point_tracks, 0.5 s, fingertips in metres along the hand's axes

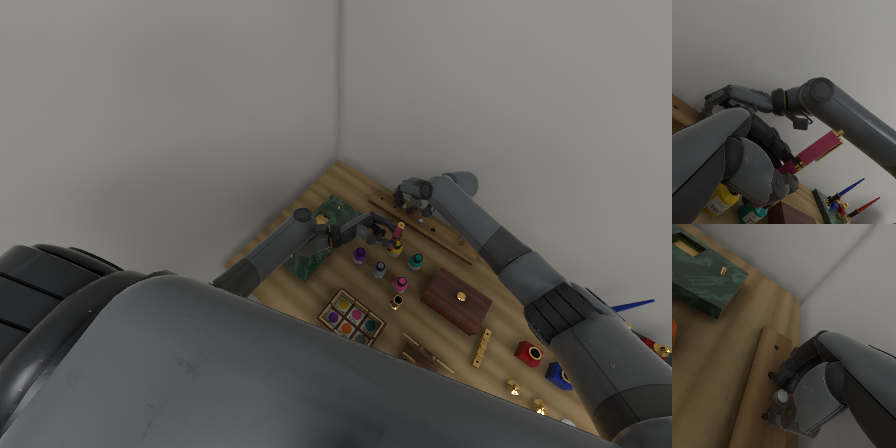R 222 -59 838, 1 50 87, -60 -69 40, 24, tips 17 27 123, 25 67 124, 6 67 124, -13 40 67. L 145 36 655, 87 44 -24, -50 76 -42, 8, tips 17 -34 123, 25 -59 125, 6 -59 124, -14 -42 56. Base. Head 20 60. Camera 728, 0 -50 -87
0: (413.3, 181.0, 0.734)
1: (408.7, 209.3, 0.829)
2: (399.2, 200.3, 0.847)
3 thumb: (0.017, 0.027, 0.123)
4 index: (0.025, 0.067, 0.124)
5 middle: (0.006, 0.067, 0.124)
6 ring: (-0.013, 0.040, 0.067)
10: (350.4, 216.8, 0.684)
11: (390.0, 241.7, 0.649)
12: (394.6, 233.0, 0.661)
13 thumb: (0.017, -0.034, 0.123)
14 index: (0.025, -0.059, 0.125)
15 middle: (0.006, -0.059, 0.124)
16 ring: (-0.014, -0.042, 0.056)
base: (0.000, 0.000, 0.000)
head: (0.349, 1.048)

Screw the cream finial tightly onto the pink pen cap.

0: (413.3, 181.2, 0.734)
1: (407.1, 207.9, 0.833)
2: (400.7, 201.9, 0.844)
3 thumb: (0.017, 0.034, 0.124)
4 index: (0.025, 0.059, 0.124)
5 middle: (0.006, 0.057, 0.124)
10: (350.5, 216.8, 0.684)
11: (390.8, 240.4, 0.651)
12: (394.0, 234.2, 0.659)
13 thumb: (0.020, -0.056, 0.115)
14 index: (0.024, -0.046, 0.120)
15 middle: (0.006, -0.049, 0.119)
16 ring: (-0.013, -0.042, 0.057)
head: (0.347, 1.046)
